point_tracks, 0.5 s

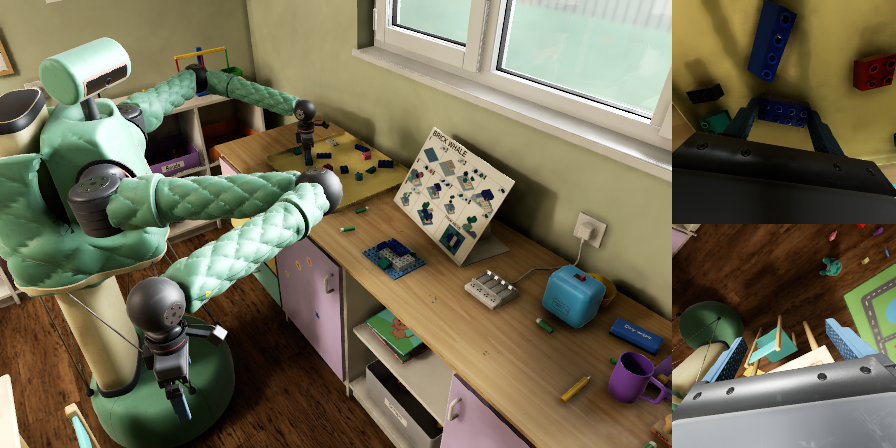R -278 297 895, 3 81 58, 24 56 -79, 110. L -116 -280 2062, 3 81 58, 13 57 -81, 67. Camera 1712, -3 -81 -58
0: (168.1, 341.0, 0.825)
1: (183.4, 357.5, 0.946)
2: (182.8, 416.1, 0.843)
10: (305.4, 130.5, 1.992)
11: (308.3, 161.6, 2.027)
12: (306.5, 152.0, 2.097)

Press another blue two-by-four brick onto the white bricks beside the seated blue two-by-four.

0: (168.2, 340.9, 0.825)
1: (183.5, 357.5, 0.946)
2: (182.9, 416.0, 0.843)
10: (305.2, 126.1, 1.980)
11: (307.9, 156.6, 2.020)
12: (306.5, 148.7, 2.079)
